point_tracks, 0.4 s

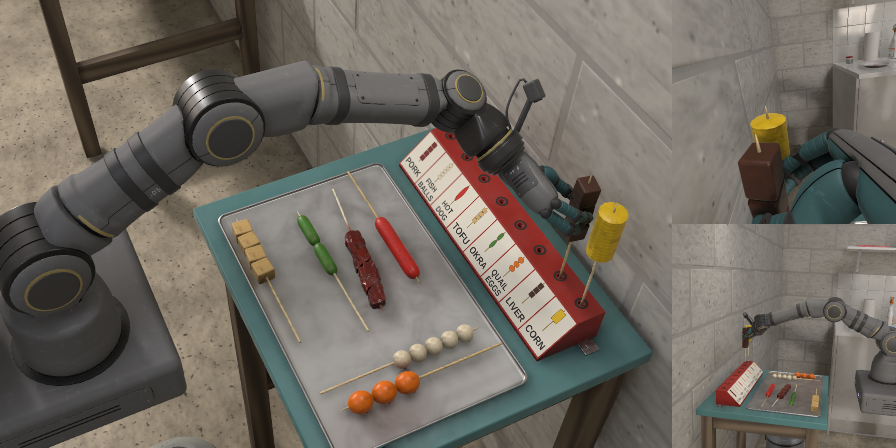R 314 -16 1180, 78 35 52, 9 76 -64, 24, tips 12 16 104, 20 52 105, 6 54 106. Base. Camera 1099, 0 -64 -77
0: (514.9, 175.6, 1.118)
1: (573.6, 197.9, 1.194)
2: (582.3, 223.5, 1.166)
3: (0.012, 0.016, 0.104)
4: (0.020, 0.052, 0.105)
5: (0.006, 0.054, 0.106)
base: (0.000, 0.000, 0.000)

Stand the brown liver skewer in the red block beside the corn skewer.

0: (514.5, 176.5, 1.119)
1: (572.5, 196.7, 1.198)
2: (582.6, 226.3, 1.165)
3: (0.012, 0.013, 0.105)
4: (0.020, 0.056, 0.105)
5: (0.006, 0.058, 0.106)
